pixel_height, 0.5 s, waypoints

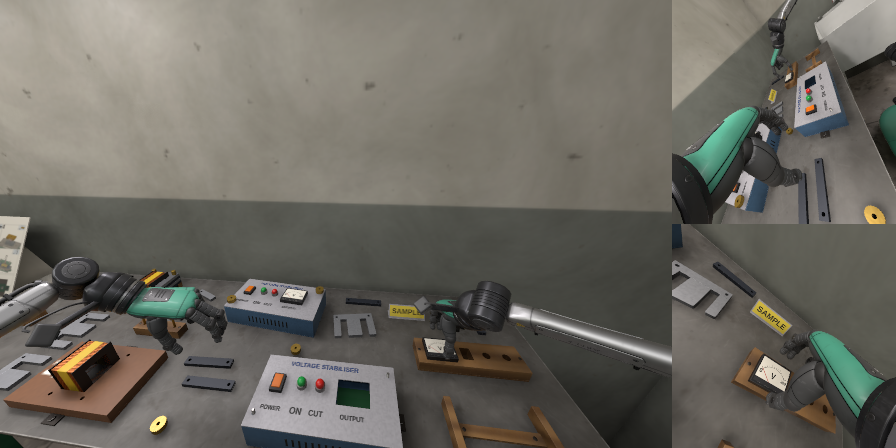R 254 467 402, 0 100 -1, 11 1 99, 66, tips 15 6 124, 24 87 125, 6 88 126, -10 40 66, -22 40 59. L -280 382 327, 23 97 7, -95 24 -21, 66, tips 15 -6 125, 24 -87 125, 6 -87 125, -10 -40 66, -21 -39 59. Base. Camera 542, 0 38 93, 100 1 0

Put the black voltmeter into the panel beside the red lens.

R438346046500500500501t501500500i500500500m500500500r500500500l500500499 L197340160500500500501t500500500i500500500m500500500r500500500l500500500 B500500500
